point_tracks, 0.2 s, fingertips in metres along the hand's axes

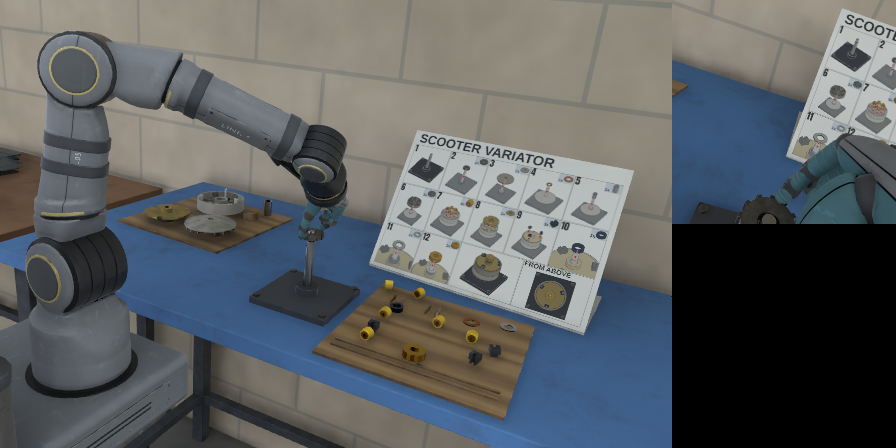R -36 10 969, -41 72 57, 66 -20 72, 21, tips 13 14 105, 12 57 106, 6 38 53. Base. Camera 456, 9 -94 -32
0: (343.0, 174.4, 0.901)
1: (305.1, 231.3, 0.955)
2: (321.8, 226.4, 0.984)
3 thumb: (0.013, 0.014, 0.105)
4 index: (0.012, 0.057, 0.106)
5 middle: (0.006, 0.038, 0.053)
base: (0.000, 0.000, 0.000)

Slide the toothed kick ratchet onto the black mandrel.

0: (340.5, 196.4, 0.913)
1: (306.3, 250.4, 0.971)
2: (316.8, 247.0, 0.990)
3 thumb: (0.015, 0.036, 0.100)
4 index: (0.016, 0.037, 0.099)
5 middle: (0.006, 0.037, 0.053)
